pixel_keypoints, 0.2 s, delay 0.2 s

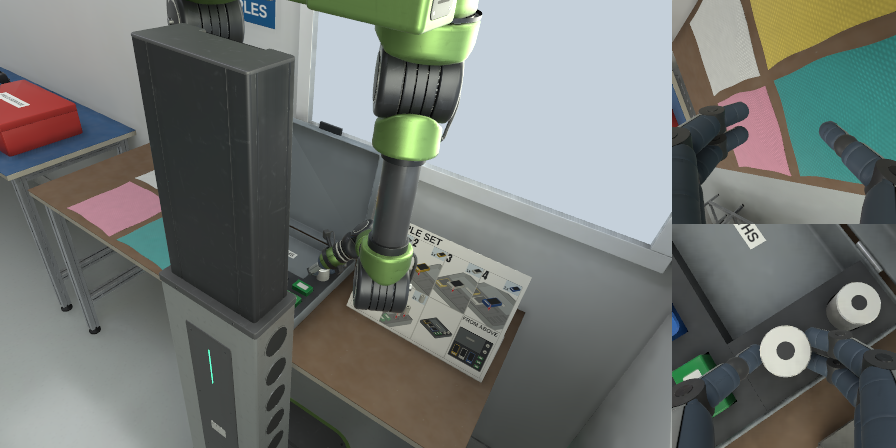R -38 139 1360, -28 38 88, 89 -25 39, 32, tips 0 -25 144, 12 25 146, -12 24 146. L -479 -119 1445, -33 32 89, 34 92 -21, 60, tips 0 39 146, 12 -38 147, -12 -38 147. Base. Camera 982, 9 -80 -59

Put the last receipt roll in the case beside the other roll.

R498552504481573506491567502t500513496i500488497m500489497 L352419500354458501347428499t500500500i500500500m500500500
